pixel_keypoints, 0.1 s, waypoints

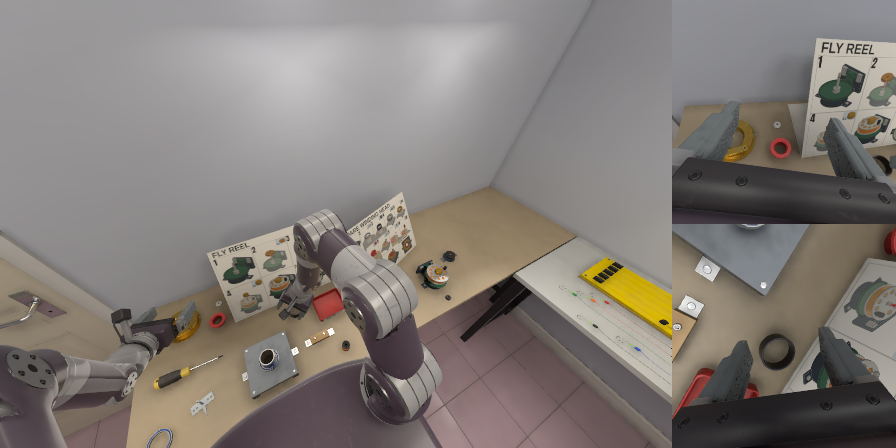R -166 314 817, -38 66 65, -89 -46 -4, 74. L -467 246 638, -17 -26 95, 98 -12 14, 94. Base. Camera 889, 0 -73 -69

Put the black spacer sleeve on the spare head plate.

R466600523464637501449608539 L309675500358622500315632500 B501500500
